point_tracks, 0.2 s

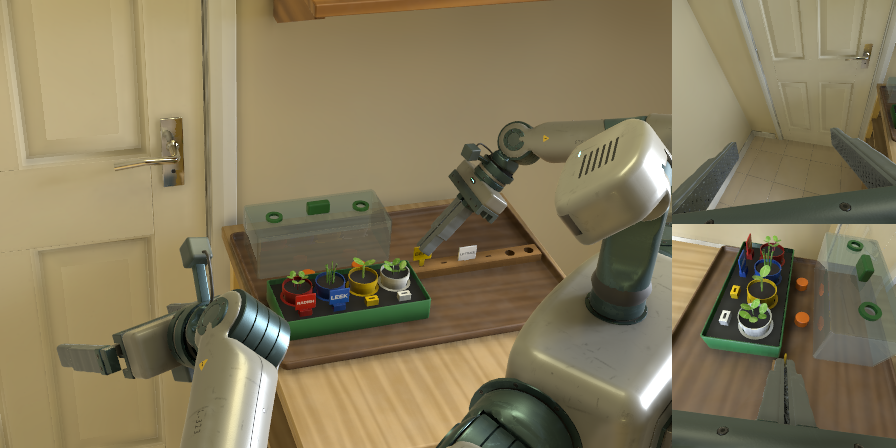R 169 41 2076, -64 72 26, -30 -54 78, 2. L -237 123 1247, -58 7 81, 77 -27 58, 128. Base. Camera 1248, 5 -83 -56
0: (468.8, 198.1, 2.045)
1: (427.6, 248.3, 2.068)
2: (423.4, 241.8, 2.085)
10: (172.9, 334.4, 1.150)
11: (179.5, 312.1, 1.289)
12: (63.0, 355.9, 1.204)
base: (0.000, 0.000, 0.000)

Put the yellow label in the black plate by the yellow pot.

0: (471.1, 175.1, 2.014)
1: (429.3, 226.5, 2.035)
2: (424.8, 219.7, 2.053)
10: (173.1, 334.8, 1.149)
11: (179.6, 312.3, 1.289)
12: (63.1, 356.2, 1.204)
